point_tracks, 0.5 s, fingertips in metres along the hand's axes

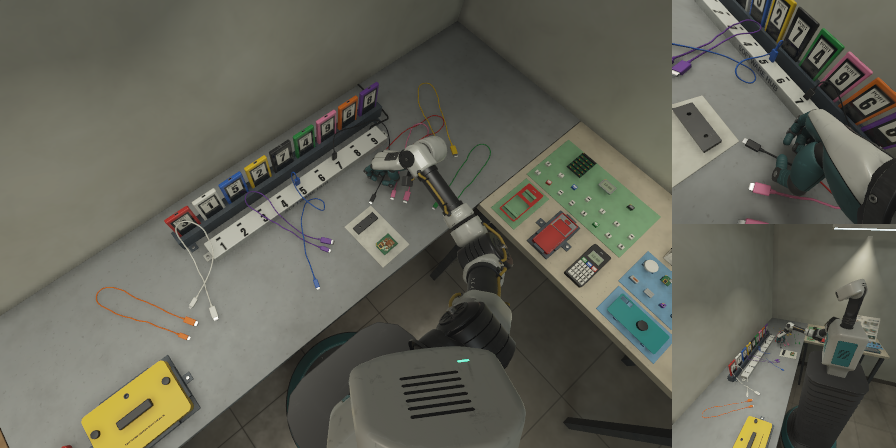R 133 -128 1250, -7 49 87, -90 -41 16, 7, tips 18 31 106, 18 63 108, 6 44 75, -10 40 67, -21 39 60. Base. Camera 1143, 1 -38 -93
0: (385.2, 156.8, 1.146)
1: (382.3, 183.1, 1.248)
2: (374.2, 179.6, 1.252)
3 thumb: (0.018, 0.031, 0.106)
4 index: (0.018, 0.063, 0.108)
5 middle: (0.006, 0.044, 0.075)
6 ring: (-0.010, 0.040, 0.067)
7 little: (-0.021, 0.039, 0.060)
base: (0.000, 0.000, 0.000)

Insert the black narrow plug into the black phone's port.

0: (385.5, 157.4, 1.151)
1: (382.6, 183.6, 1.253)
2: (374.5, 180.0, 1.257)
3 thumb: (0.018, 0.031, 0.107)
6 ring: (-0.010, 0.040, 0.066)
7 little: (-0.021, 0.038, 0.059)
base: (0.000, 0.000, -0.001)
